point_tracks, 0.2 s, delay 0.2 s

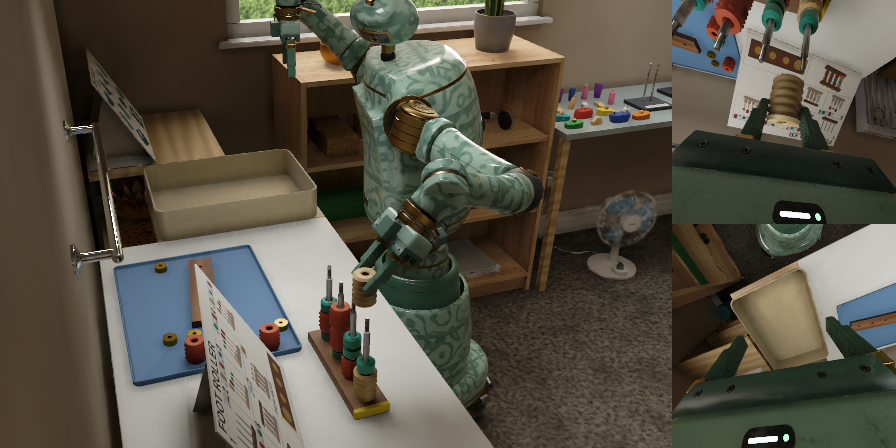R -122 -412 1875, -2 88 47, 16 47 -87, 110. L 51 95 1241, -63 76 14, 36 45 -82, 42. Base. Camera 933, 1 -88 -47
0: (287.2, 17.4, 1.818)
1: (285.3, 57.5, 1.932)
2: (290.7, 71.5, 1.819)
10: (409.7, 225.1, 1.224)
11: (371.7, 287.7, 1.216)
12: (357.6, 269.2, 1.267)
base: (0.000, 0.000, 0.000)

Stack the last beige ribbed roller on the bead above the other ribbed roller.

0: (287.0, 17.4, 1.819)
1: (285.2, 57.5, 1.932)
2: (290.6, 71.5, 1.819)
10: (413.4, 230.3, 1.212)
11: (374.3, 292.3, 1.207)
12: (362.0, 276.6, 1.250)
